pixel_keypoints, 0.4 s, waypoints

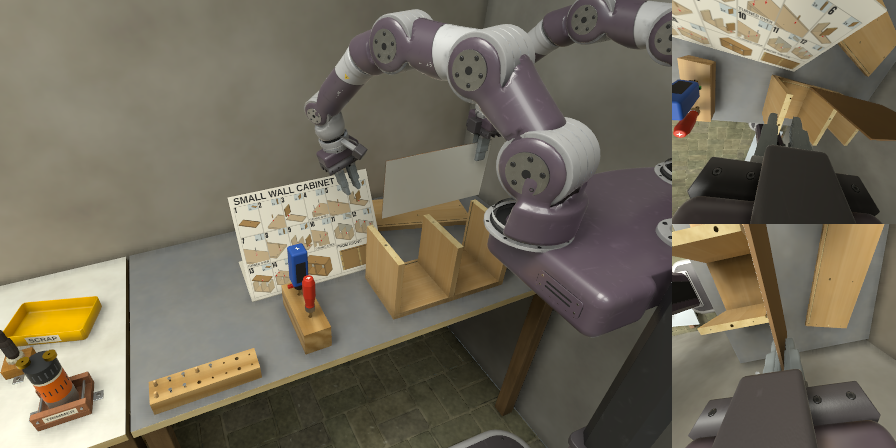R 407 -198 1200, 1 80 61, -37 -56 74, 7. L 37 -96 1061, 30 71 63, 83 -52 20, 20. Base. Camera 1659, -2 -82 -57

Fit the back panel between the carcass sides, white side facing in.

R645333458639399458635395454 L500384500520436500507448500 B500500500
